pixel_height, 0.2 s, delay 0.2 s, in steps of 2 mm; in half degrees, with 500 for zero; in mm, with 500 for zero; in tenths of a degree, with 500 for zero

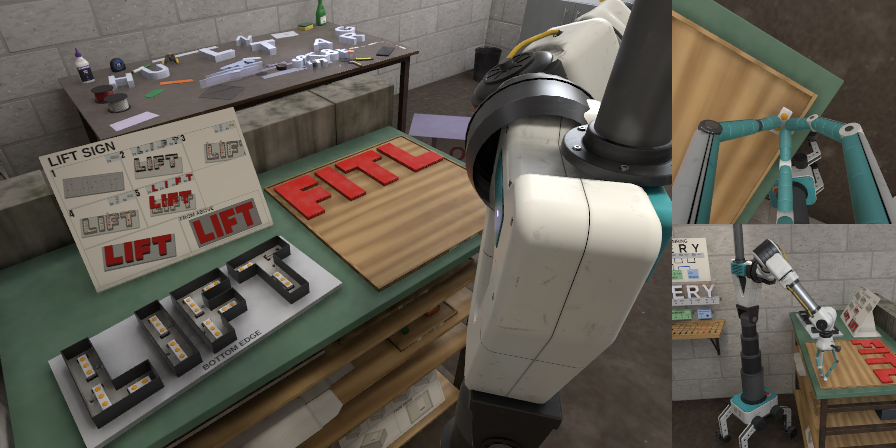R 432 641 960, 0 100 0, 58 0 -81, 5, tips 0 -11 199, 6 5 198, -5 5 198. Base. Camera 1549, -2 60 80, 100 3 0

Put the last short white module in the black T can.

R507185466500499500495t500507498i496496498m505495498 B500500500
